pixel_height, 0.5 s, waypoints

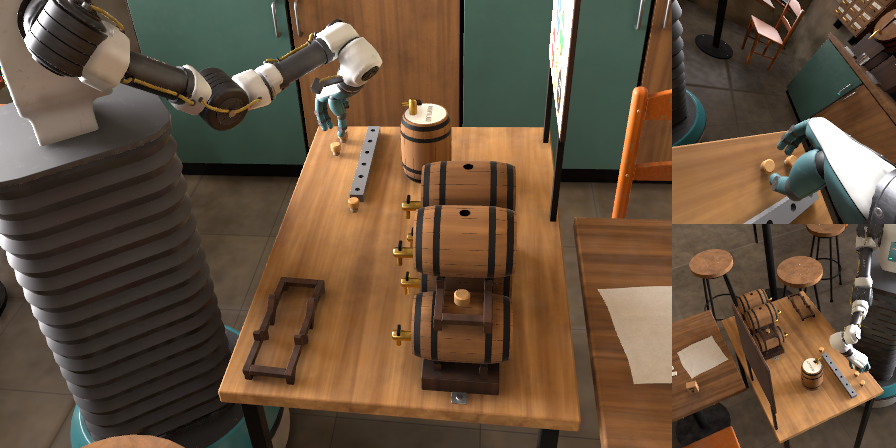R -86 845 1481, 0 100 -1, -60 0 80, 36, tips 14 21 124, 23 72 126, 6 72 125, -10 40 66, -21 39 60. Base. Camera 918, -6 60 79, 100 10 0

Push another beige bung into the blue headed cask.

R334143028501500500499t500500500i500499500m500500500r499500500l500500500 B500500500
